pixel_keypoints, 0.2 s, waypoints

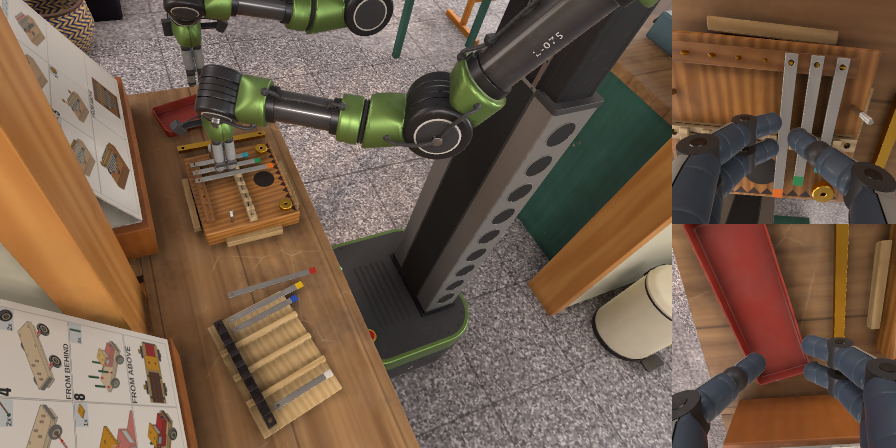R -323 -342 1018, -11 58 81, 37 78 -50, 28, tips 0 -23 145, 12 22 147, -12 22 147. L -237 -132 934, -12 58 81, -37 -78 51, 5, tips 0 12 145, 12 -10 146, -12 -11 147. Base. Camera 808, 12 -58 -81

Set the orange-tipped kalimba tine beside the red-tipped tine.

R350202500355264501360286498t500500500i500500500m500501500 L381347513385404514389419511t500500500i500500500m500500500 B500500500
